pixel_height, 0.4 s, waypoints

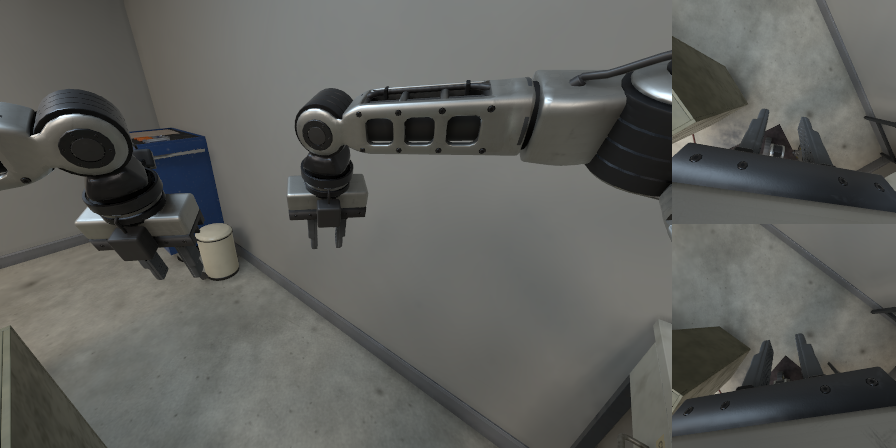R -16 237 396, -3 95 31, 100 0 10, 31. L -230 238 315, -2 95 31, 100 0 9, 40. Base. Head -5 28. Camera 619, 0 46 89, 100 0 0

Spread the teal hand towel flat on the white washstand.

R326239380499500500500 L178267380500500500500 B611488377
